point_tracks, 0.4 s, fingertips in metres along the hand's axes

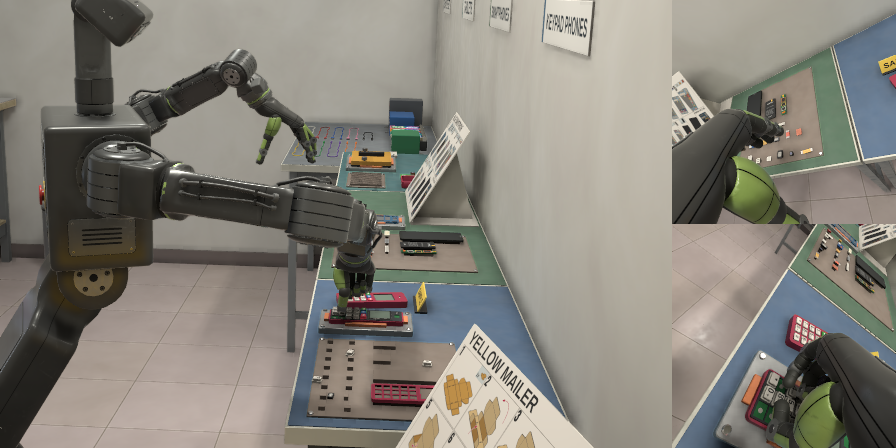R 12 166 1781, -7 97 24, 6 -23 97, 5, tips 18 32 106, 18 61 107, 7 43 73, -10 40 65, -21 39 59. L -110 -145 2040, -3 97 24, -95 5 -31, 96, tips 15 12 123, 21 -106 124, 4 -106 125, -13 -107 122, -28 -104 102. Base. Camera 1505, 3 -97 -24
0: (346.2, 249.1, 1.753)
1: (341.1, 311.2, 1.769)
2: (341.7, 307.0, 1.793)
3 thumb: (0.018, 0.032, 0.106)
4 index: (0.018, 0.061, 0.107)
5 middle: (0.007, 0.043, 0.073)
6 ring: (-0.010, 0.040, 0.065)
7 little: (-0.021, 0.039, 0.059)
10: (285.9, 102.9, 2.011)
11: (259.5, 158.2, 2.022)
12: (310.4, 156.6, 2.058)
13 thumb: (0.015, 0.012, 0.123)
14 index: (0.021, -0.106, 0.124)
15 middle: (0.004, -0.106, 0.125)
16 ring: (-0.013, -0.107, 0.122)
17 little: (-0.028, -0.104, 0.102)
base: (0.000, 0.000, 0.000)

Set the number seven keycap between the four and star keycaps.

0: (347.3, 247.4, 1.725)
1: (341.0, 310.2, 1.743)
2: (345.2, 306.4, 1.765)
3 thumb: (0.018, 0.033, 0.107)
4 index: (0.018, 0.061, 0.108)
5 middle: (0.006, 0.044, 0.074)
7 little: (-0.021, 0.039, 0.060)
10: (285.7, 102.9, 2.011)
11: (259.4, 158.2, 2.022)
12: (310.2, 156.6, 2.058)
